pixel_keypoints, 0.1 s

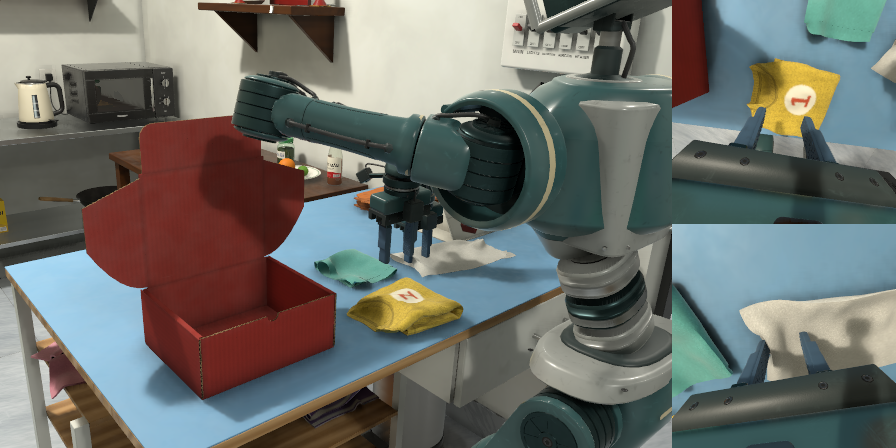R 190 71 1453, 0 93 36, 82 -21 53, 43. L 114 53 1161, -3 92 38, 80 -20 56, 50. Base. Camera 570, 3 -94 -33

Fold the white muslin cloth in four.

R581474498568551499588541498 L564451500 B500500500
